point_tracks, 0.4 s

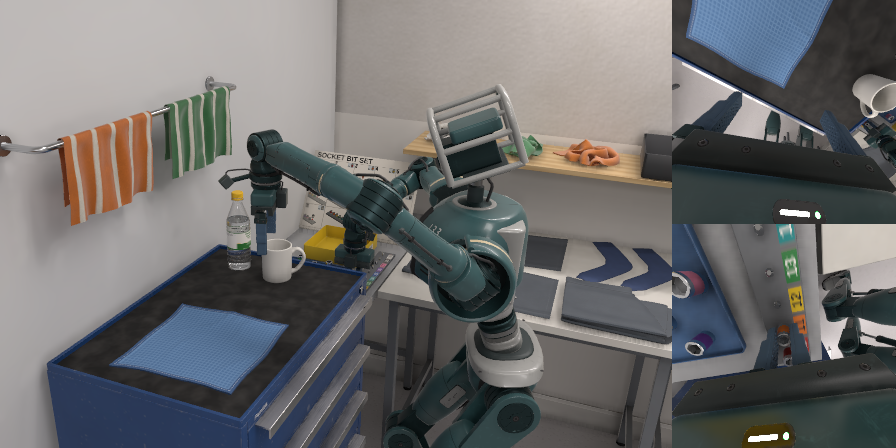R 53 185 2060, -2 93 37, 93 15 -33, 17. L -151 31 1490, -2 93 37, 7 -37 93, 110. Base. Camera 973, 2 -93 -37
0: (353.8, 248.0, 2.015)
1: (346.8, 283.1, 2.066)
2: (358.2, 285.3, 2.054)
10: (264.9, 185.1, 1.445)
11: (270.6, 225.9, 1.550)
12: (260.6, 249.2, 1.430)
base: (0.000, 0.000, 0.000)

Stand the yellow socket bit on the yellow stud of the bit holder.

0: (353.8, 248.9, 2.016)
1: (345.0, 283.6, 2.069)
2: (360.1, 286.5, 2.053)
10: (264.7, 185.1, 1.445)
11: (270.4, 225.9, 1.550)
12: (260.5, 249.2, 1.430)
